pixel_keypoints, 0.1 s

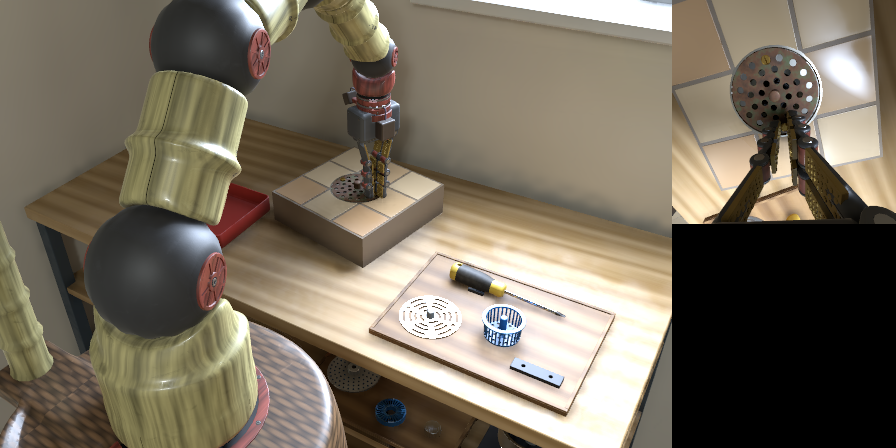R 75 -74 1423, 3 82 57, 83 -34 44, 9. Base. Camera 849, -3 -82 -57

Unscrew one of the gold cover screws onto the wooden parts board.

R536365500534448499538440502 B500500500
